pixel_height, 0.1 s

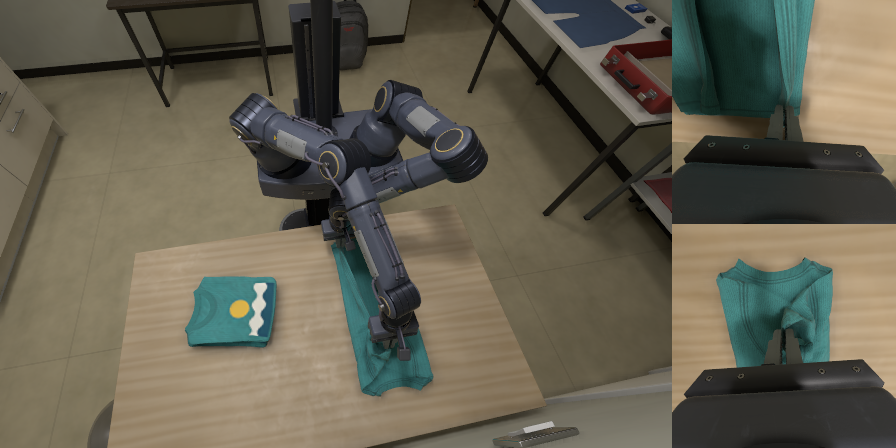R 149 891 188, 3 98 -20, -98 -1 -18, 5. L 26 930 502, 0 100 1, -98 0 -18, 3. Base. Camera 969, 1 85 53, 100 -1 0

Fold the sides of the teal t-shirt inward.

R393342063498499499501 L340243033500500500499 B500500500
